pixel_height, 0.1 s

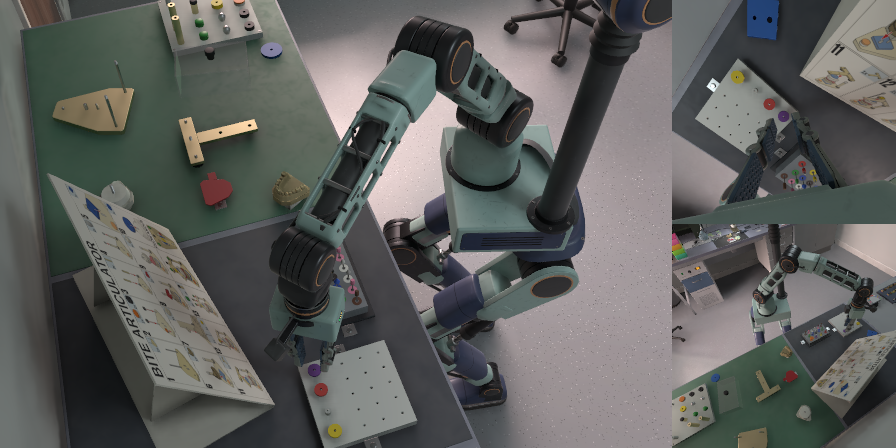R -51 1060 524, 0 100 1, -97 0 25, 29. Base. Camera 1138, -1 80 60, 100 1 0

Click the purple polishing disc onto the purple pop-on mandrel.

R312362062499500500500 B500500500
